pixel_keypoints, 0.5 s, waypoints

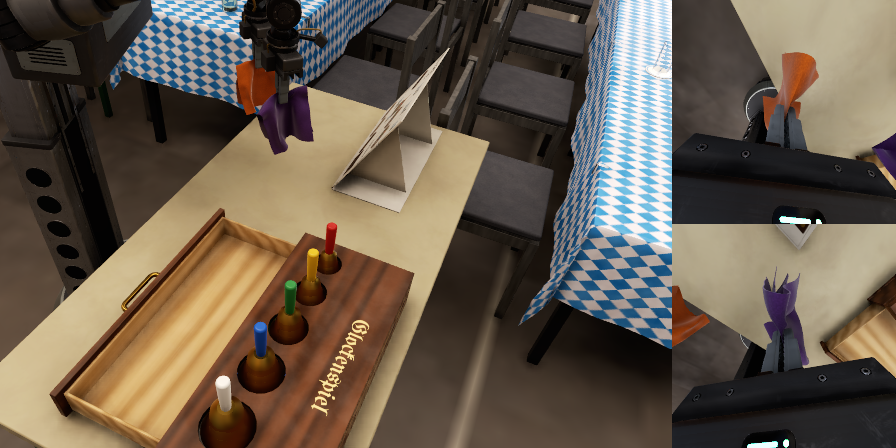R -124 -293 1230, -9 71 70, 48 64 -60, 3. L -212 -439 1452, -9 72 69, 48 64 -60, 3. Base. Camera 922, 8 -71 -69

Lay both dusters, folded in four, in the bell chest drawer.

R446237500443305502448315498 L421193500424262498420254502 B519499427
